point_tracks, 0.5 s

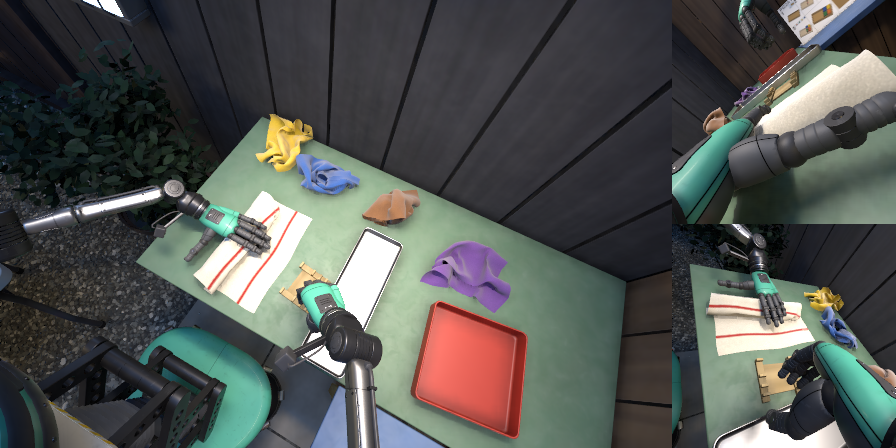R -61 192 660, -22 48 85, -32 -86 40, 42, tips 15 18 125, 21 75 126, 4 75 125, -13 76 121, -28 77 109. L -274 58 876, 29 54 79, -86 -20 46, 96, tips 122 -3 33, 27 -143 97, 4 -154 102, -17 -145 97, -40 -124 84. Base. Camera 1560, 5 -43 -90
0: (316.1, 296.4, 0.558)
1: (311.0, 325.7, 0.647)
2: (302.9, 297.8, 0.672)
3: (0.015, 0.018, 0.125)
4: (0.021, 0.075, 0.126)
5: (0.004, 0.075, 0.125)
6: (-0.013, 0.076, 0.121)
7: (-0.028, 0.077, 0.109)
10: (214.6, 220.1, 0.782)
11: (225.6, 238.6, 0.903)
12: (254.7, 248.0, 0.849)
13: (0.122, -0.003, 0.033)
14: (0.027, -0.143, 0.097)
15: (0.004, -0.154, 0.102)
16: (-0.017, -0.145, 0.097)
17: (-0.040, -0.124, 0.084)
base: (0.000, 0.000, 0.000)

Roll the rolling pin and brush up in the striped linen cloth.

0: (316.0, 296.3, 0.558)
1: (310.9, 325.6, 0.647)
2: (302.8, 297.7, 0.672)
4: (0.021, 0.076, 0.125)
6: (-0.013, 0.075, 0.121)
7: (-0.028, 0.078, 0.109)
10: (213.7, 218.8, 0.780)
11: (224.0, 237.3, 0.901)
12: (253.5, 247.0, 0.850)
17: (-0.040, -0.122, 0.086)
